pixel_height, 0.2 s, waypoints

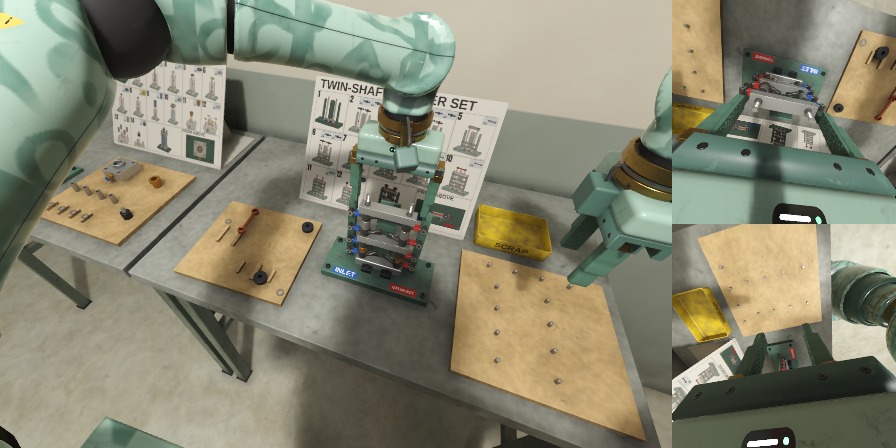R 306 298 225, 0 100 0, -35 0 -94, 50. L 88 320 360, 0 100 -1, -94 0 35, 104. Base. Camera 523, 0 72 69, 100 0 0

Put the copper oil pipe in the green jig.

R577257225500501499500 L372175243500527500500 B500501500
